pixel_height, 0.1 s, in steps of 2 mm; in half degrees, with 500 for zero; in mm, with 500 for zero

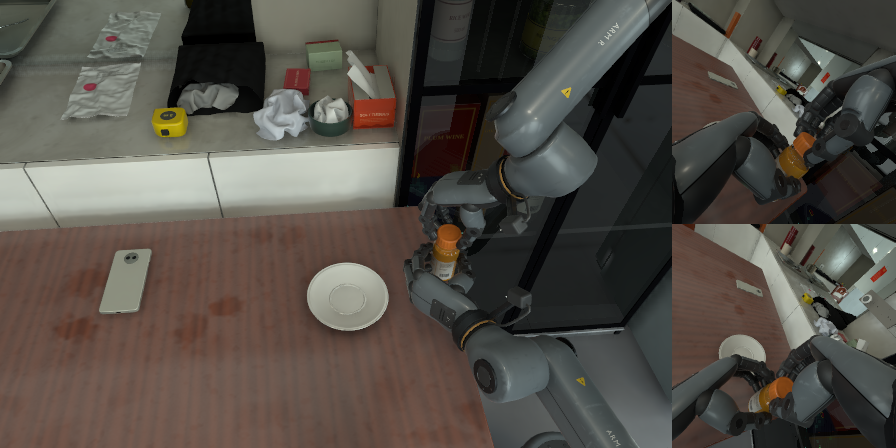R 167 582 514, 1 100 1, -80 0 60, 29, tips 16 21 123, 25 65 124, 6 69 124, -14 61 121. L 166 633 511, 26 24 93, 96 -1 -27, 35, tips 17 -17 124, 25 -69 125, 6 -69 124, -14 -65 120. Camera 1542, -1 73 68, 100 1 0

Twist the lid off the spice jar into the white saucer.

R447234480499463500485t504531490i498482494m500486496r500500500 L440256455500500500485t504464490i499518494m500512496r500503500
